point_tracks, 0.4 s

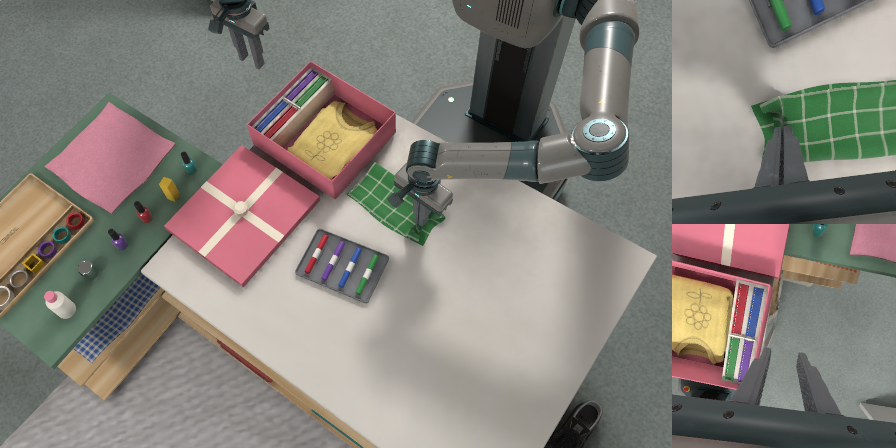R -207 -404 1723, 8 45 89, -82 -48 32, 39. L 204 -13 1684, 8 45 89, -75 -56 35, 2. Base. Camera 1527, -8 -45 -89
0: (240.5, 22.9, 1.616)
1: (259.9, 62.4, 1.713)
2: (240.9, 52.7, 1.732)
10: (422.0, 192.8, 1.578)
11: (416.7, 214.9, 1.688)
12: (424.0, 220.1, 1.681)
base: (0.000, 0.000, 0.000)

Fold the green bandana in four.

0: (240.5, 22.8, 1.616)
1: (259.8, 62.3, 1.713)
2: (240.9, 52.6, 1.732)
10: (425.6, 196.3, 1.577)
11: (415.5, 214.9, 1.693)
12: (432.3, 226.6, 1.675)
